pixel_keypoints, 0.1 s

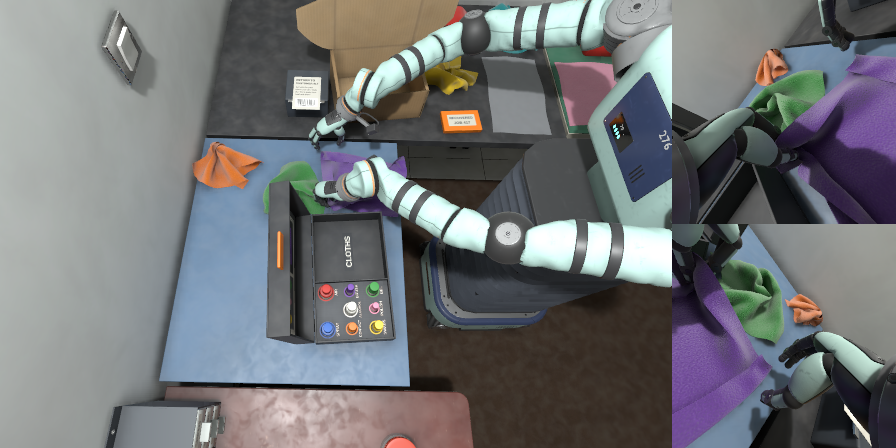R -21 -217 988, -2 39 92, -98 16 -9, 45, tips 13 10 104, 18 68 105, 3 68 105. L -22 -57 936, -2 38 92, 99 16 -5, 0, tips 13 -34 105, 18 -41 105, 5 -38 105. Base. Camera 870, 2 -39 -92

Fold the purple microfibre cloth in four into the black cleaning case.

R492331489504373490479378490t500500500i500501500m500500500 L490431500t502477490i497514493m500507496 B500500500
